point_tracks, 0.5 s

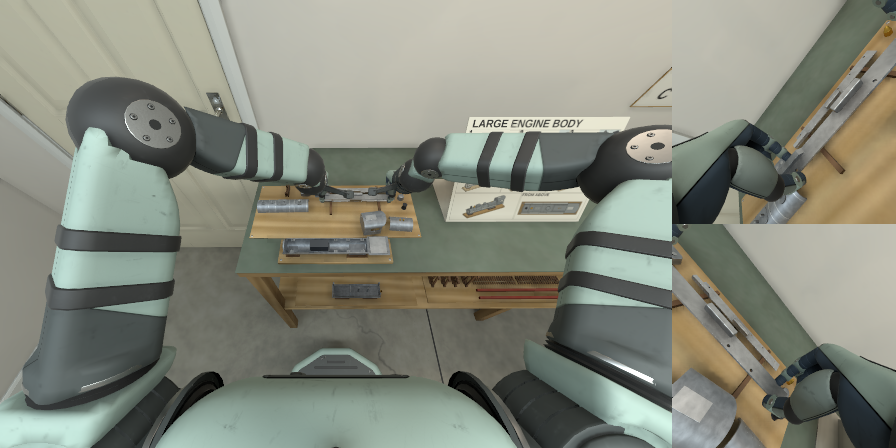R 155 -82 665, 0 56 83, 2 -83 56, 7, tips 13 26 104, 13 53 105, 5 38 54, -8 35 49. L -39 -84 668, 0 53 85, -3 85 -53, 7, tips 13 -24 104, 13 -52 105, 6 -37 54, -9 -35 48. Base. Head 0 55. Camera 1454, 0 -57 -82
0: (396.9, 163.2, 0.565)
1: (388.3, 198.6, 0.657)
2: (387.3, 191.6, 0.672)
3: (0.013, 0.026, 0.104)
4: (0.013, 0.053, 0.105)
5: (0.005, 0.038, 0.054)
6: (-0.008, 0.035, 0.049)
10: (319.5, 163.9, 0.566)
11: (321.5, 198.0, 0.661)
12: (322.0, 190.7, 0.675)
13: (0.013, -0.024, 0.104)
14: (0.013, -0.052, 0.105)
15: (0.006, -0.037, 0.054)
16: (-0.009, -0.035, 0.048)
base: (0.000, 0.000, 0.000)
head: (-0.001, 0.961)

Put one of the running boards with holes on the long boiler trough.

0: (374.8, 186.9, 0.511)
1: (368.7, 220.9, 0.604)
2: (368.1, 214.8, 0.616)
3: (0.014, 0.033, 0.102)
4: (0.014, 0.047, 0.104)
6: (-0.008, 0.035, 0.048)
10: (288.9, 188.5, 0.509)
11: (296.0, 220.7, 0.606)
12: (296.7, 214.5, 0.617)
13: (0.013, -0.032, 0.103)
14: (0.014, -0.045, 0.103)
16: (-0.009, -0.036, 0.048)
